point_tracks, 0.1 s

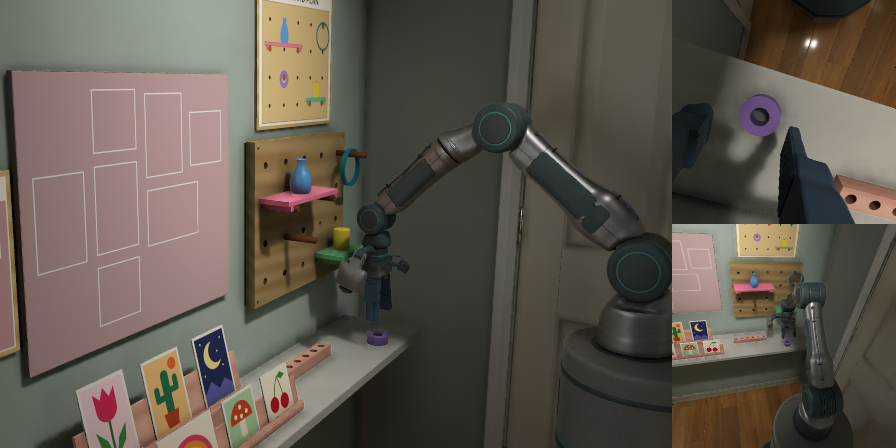R 93 227 1876, -2 98 19, -44 16 -88, 65. Base. Camera 665, 2 -98 -19
0: (373.9, 267.8, 1.853)
1: (379.1, 310.2, 1.914)
2: (365.4, 319.5, 1.839)
base: (0.000, 0.000, 0.000)

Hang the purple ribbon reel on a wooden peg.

0: (373.8, 274.6, 1.856)
1: (379.0, 316.7, 1.916)
2: (365.3, 326.3, 1.842)
